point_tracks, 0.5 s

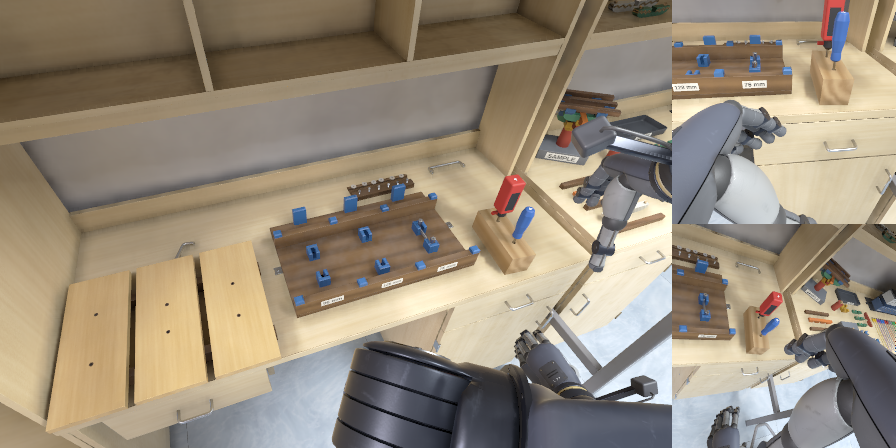R 322 3 482, 0 69 72, 30 -69 66, 96, tips 15 -12 123, 21 106 124, 4 106 125, -13 107 122, -28 104 102. L 446 273 785, 48 21 85, 50 74 -46, 85, tips 15 1 124, 21 -98 125, 4 -99 125, -12 -99 122, -28 -97 106. Base. Camera 1624, 1 -69 -72
0: (646.9, 146.1, 0.395)
1: (597.1, 260.1, 0.444)
2: (584.6, 196.0, 0.520)
3: (0.015, -0.012, 0.123)
4: (0.021, 0.106, 0.124)
5: (0.004, 0.106, 0.125)
6: (-0.013, 0.107, 0.122)
7: (-0.028, 0.104, 0.102)
10: (552.3, 361.9, 0.683)
11: (571.7, 379.4, 0.762)
12: (533.1, 333.7, 0.809)
13: (0.015, 0.001, 0.124)
14: (0.021, -0.098, 0.125)
15: (0.004, -0.099, 0.125)
16: (-0.012, -0.099, 0.122)
17: (-0.028, -0.097, 0.106)
base: (0.000, 0.000, 0.000)

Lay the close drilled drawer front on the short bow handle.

0: (645.2, 145.8, 0.395)
1: (595.8, 259.8, 0.444)
2: (583.4, 195.8, 0.521)
10: (495.4, 345.0, 0.692)
11: (495.3, 368.7, 0.782)
12: (487.6, 337.9, 0.809)
13: (0.015, -0.022, 0.124)
14: (0.021, -0.075, 0.126)
15: (0.004, -0.076, 0.125)
16: (-0.012, -0.077, 0.122)
17: (-0.027, -0.075, 0.109)
